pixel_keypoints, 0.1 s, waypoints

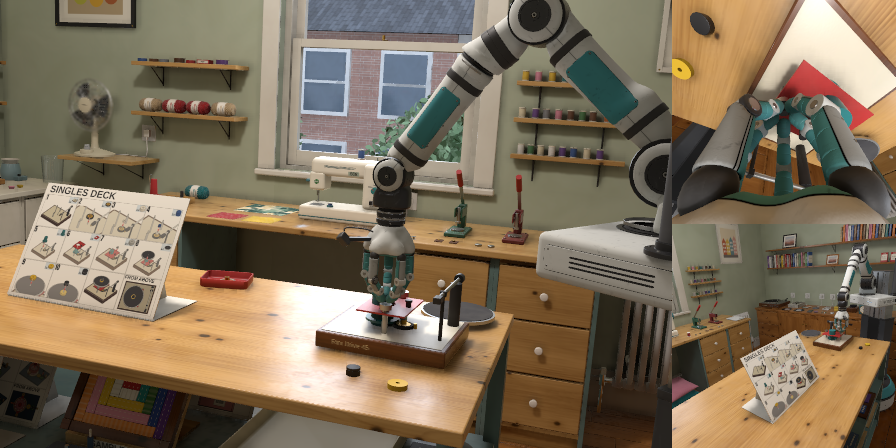R 105 147 1576, -5 98 18, 67 -10 74, 13, tips 0 -14 146, 15 -5 146, 9 12 147, -9 12 147, -14 -4 147. Base. Camera 538, 5 -98 -17

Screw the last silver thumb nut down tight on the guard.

R552519500549606499549601500t500500500i499501501m500501500r499499500l500500500 B500500500
